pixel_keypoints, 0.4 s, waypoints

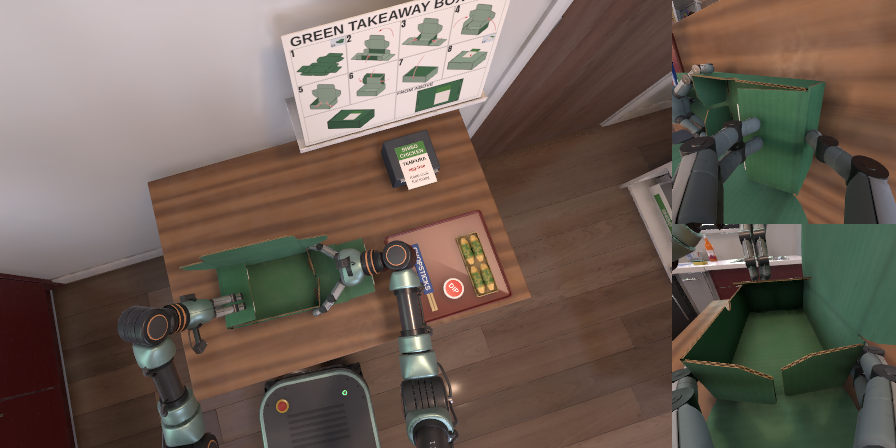R -67 129 1103, -92 23 32, -17 -96 20, 126, tips 0 -90 135, 12 79 144, -12 78 145. L -252 191 1042, 46 0 89, -85 29 44, 48, tips 0 33 146, 12 -34 147, -12 -31 147. Base. Camera 1147, 0 -21 -98

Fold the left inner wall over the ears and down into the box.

R516562500477620500468533501t500500500i500499500m500499500 L361630518385623516405615525t500500500i500506499m500500500 B500500500
